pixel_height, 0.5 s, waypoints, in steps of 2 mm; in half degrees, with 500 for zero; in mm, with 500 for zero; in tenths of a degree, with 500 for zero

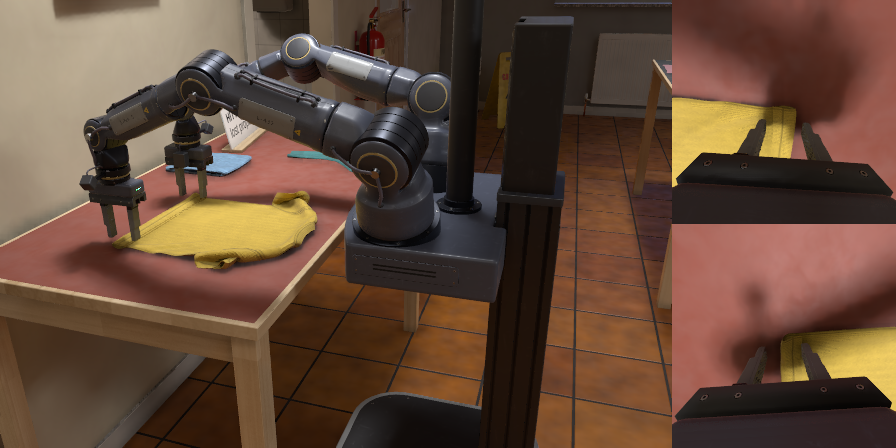R -378 537 1523, 0 100 0, 94 0 -34, 50. L -474 535 1260, 0 100 0, -94 0 34, 50. Base. Camera 1364, -1 38 92, 100 2 0

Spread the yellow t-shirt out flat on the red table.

R178185419508500522500 L107226419508500522500
